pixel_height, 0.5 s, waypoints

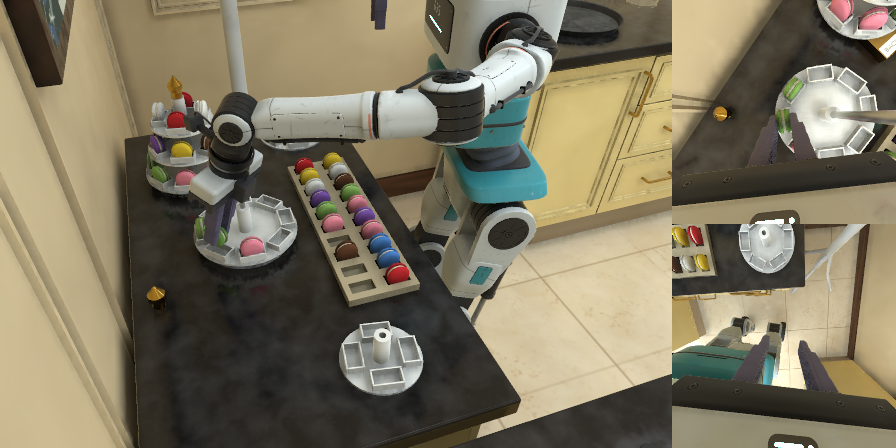R 98 458 1316, 0 100 0, -10 0 99, 50. L -215 628 731, -28 95 14, 48 1 88, 21. Base. Camera 707, 0 64 77, 100 1 0

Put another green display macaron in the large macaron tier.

R377019249 L217237065501500499494
